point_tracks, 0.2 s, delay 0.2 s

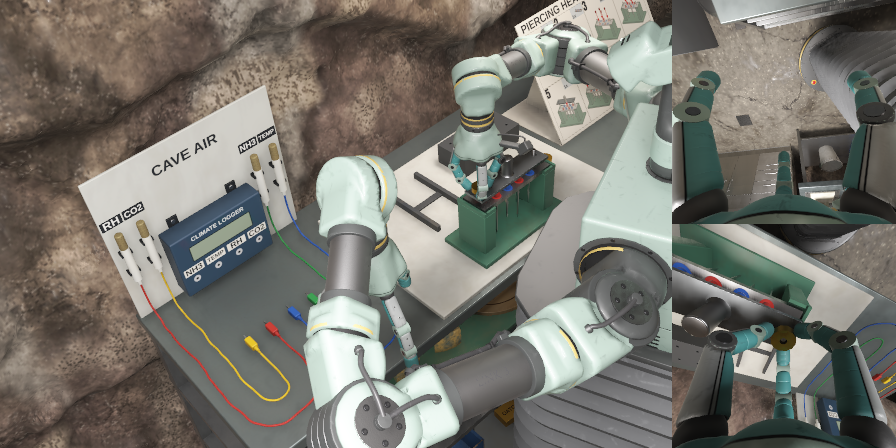R 277 -74 1492, 14 73 67, -84 45 -30, 27, tips 0 -22 147, 18 11 147, -19 10 147. L 57 132 1054, 14 73 67, 50 -64 59, 142, tips 0 82 147, 71 -41 147, -71 -41 147. Base. Camera 1159, -14 -73 -67
0: (476.7, 135.4, 1.411)
1: (487.3, 179.8, 1.499)
2: (468.2, 190.3, 1.485)
3: (0.000, -0.022, 0.147)
4: (0.018, 0.011, 0.147)
5: (-0.019, 0.010, 0.147)
10: (366.8, 258.6, 0.974)
11: (403.0, 279.2, 1.102)
12: (347.9, 363.6, 1.007)
13: (0.000, 0.082, 0.147)
14: (0.071, -0.041, 0.147)
15: (-0.071, -0.041, 0.147)
base: (0.000, 0.000, 0.000)

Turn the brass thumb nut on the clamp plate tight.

0: (476.7, 135.3, 1.411)
1: (475.7, 175.1, 1.514)
2: (479.7, 194.9, 1.470)
3: (0.000, -0.028, 0.146)
4: (0.024, 0.013, 0.146)
5: (-0.024, 0.014, 0.147)
10: (366.6, 258.5, 0.974)
11: (402.9, 279.2, 1.102)
12: (347.7, 363.5, 1.007)
